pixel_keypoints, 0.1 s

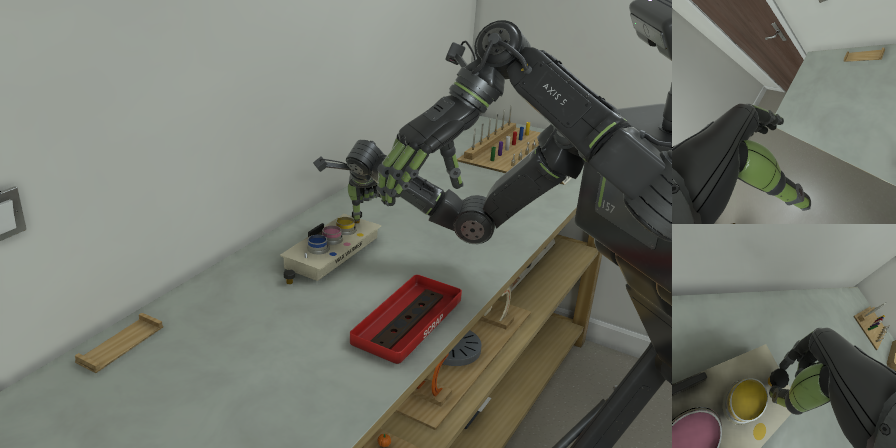R 53 -31 1830, 0 88 47, 4 -47 88, 14, tips 15 27 124, 15 67 125, 7 44 67, -10 40 59, -22 41 54. L 125 -55 1051, 0 89 46, 95 -15 29, 96, tips 15 12 123, 21 -106 124, 4 -106 125, -13 -107 122, -28 -104 102. Base. Camera 885, 0 -89 -46

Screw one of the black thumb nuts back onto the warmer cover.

R520416500521484502519477498t500501500i500499500m500500500r500500499l501500499 L587326500 B500500500
